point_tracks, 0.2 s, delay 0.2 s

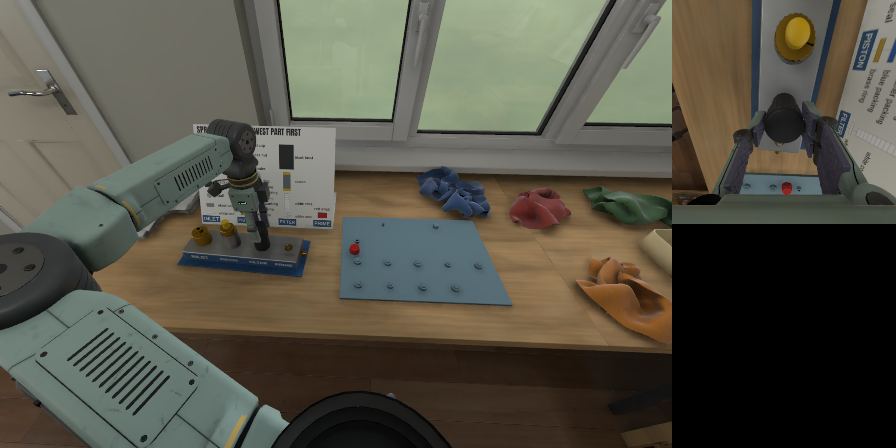R -202 13 684, 0 72 69, 0 -69 72, 44. Base. Camera 1320, 0 -72 -69
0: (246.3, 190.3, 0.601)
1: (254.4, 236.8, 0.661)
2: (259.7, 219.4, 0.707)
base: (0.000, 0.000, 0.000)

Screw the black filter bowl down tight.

0: (246.6, 190.8, 0.602)
1: (247.6, 232.6, 0.673)
2: (266.5, 223.9, 0.696)
